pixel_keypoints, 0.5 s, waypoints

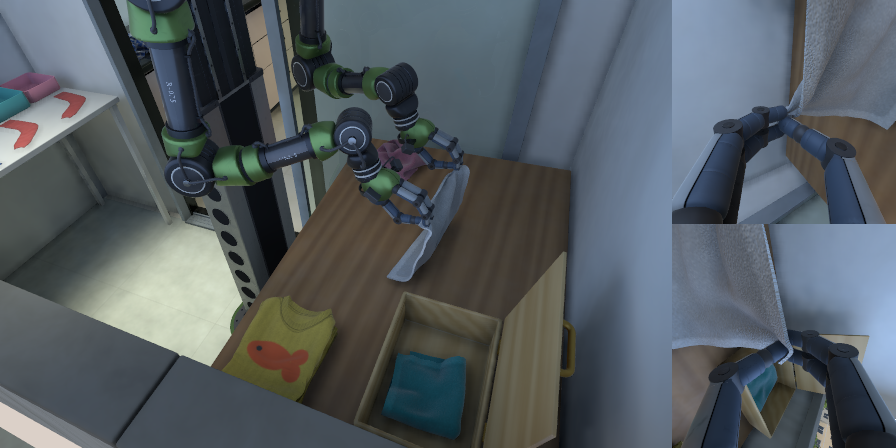R 183 -9 860, 79 62 1, 38 -47 -80, 0, tips 0 -5 141, 12 7 144, -12 8 144. L 283 -142 986, 79 62 2, -39 47 79, 0, tips 0 3 141, 12 -5 145, -12 -5 145. Base. Camera 813, -7 -72 -69

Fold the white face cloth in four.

R558463506599522513604516513t500514492i500487494m500487494 L593385505627437511632430511t500485492i500514493m500515493 B500500500
